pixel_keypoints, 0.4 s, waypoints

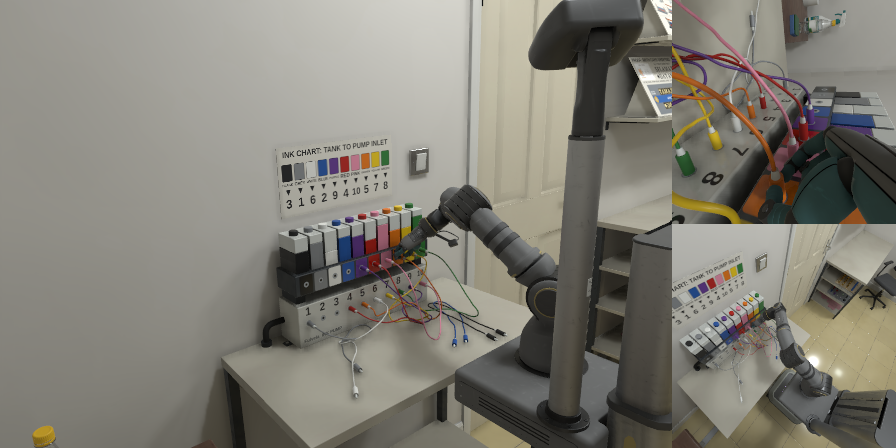R 197 103 1523, -33 62 71, -82 19 -54, 2, tips 18 28 91, 16 49 92, 6 38 53. Base. Camera 696, -5 -96 -26

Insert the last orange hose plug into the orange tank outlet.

R581514498565548497562549500t501524483i505478483m500500500 B500500500
